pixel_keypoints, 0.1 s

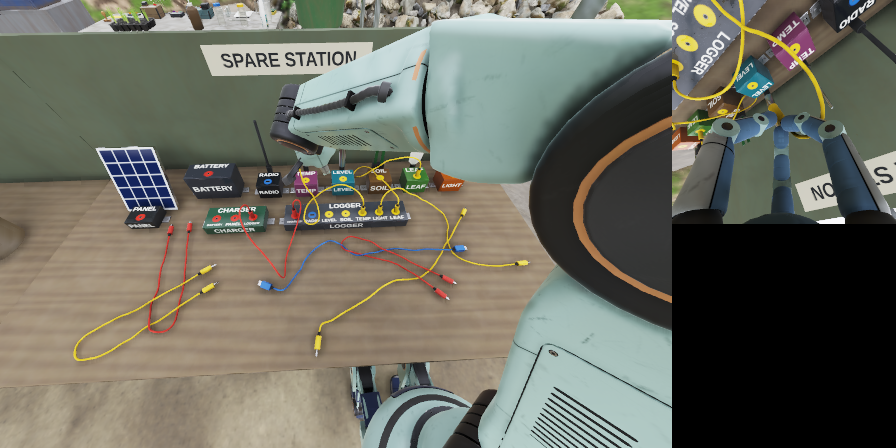R -43 -179 580, 4 -11 99, -41 -91 -9, 6, tips 0 -18 147, 7 1 142, -8 0 143. Base. Head -3 54. Camera 582, 0 -58 -81

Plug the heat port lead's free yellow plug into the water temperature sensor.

R466384594472402575470392575t500500500i492499496m510499495 B500500500 E500499
